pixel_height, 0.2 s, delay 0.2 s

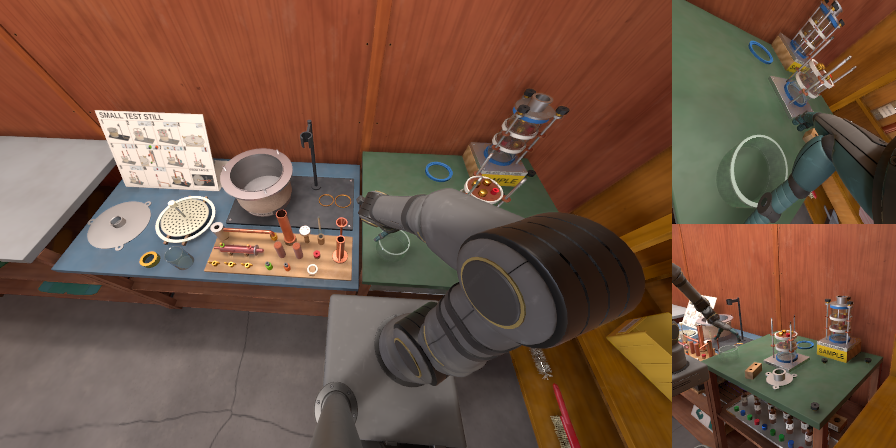R 179 572 336, 0 100 0, 92 0 38, 81, tips 13 -29 92, 18 107 92, 4 108 94. Base. Camera 667, 0 84 54, 100 0 0

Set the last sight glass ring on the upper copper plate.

R392240049501501500500t500504503i500491507m500491507 B500500500
